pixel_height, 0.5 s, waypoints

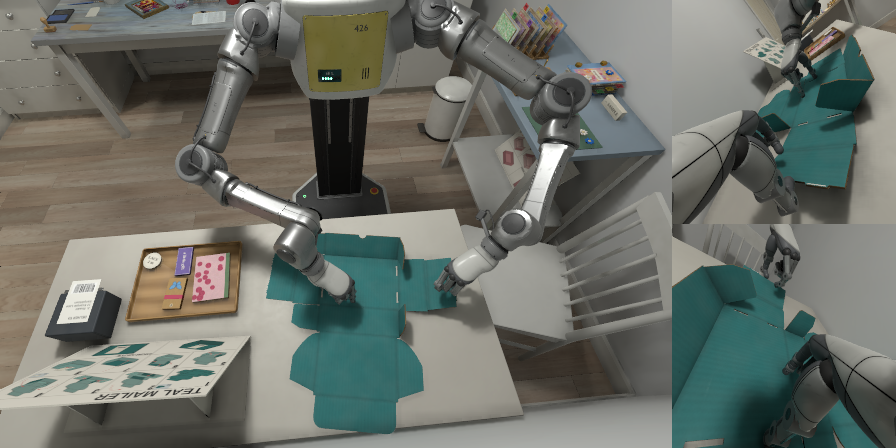R 0 855 291, 3 100 -3, 86 -4 -51, 58, tips 10 -4 134, 16 92 139, 7 48 68, -11 46 60. L 293 818 300, -10 98 -15, 85 16 49, 22, tips 15 -24 122, 17 -77 124, 7 -47 80, -11 -43 71. Base. Camera 873, -1 86 52, 100 1 0

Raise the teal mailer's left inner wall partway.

R338294000503500504485t503546497i502470498m500500500r500499501 L426272120500520500495t501496499i500500500m500500500r500500501 B500500500
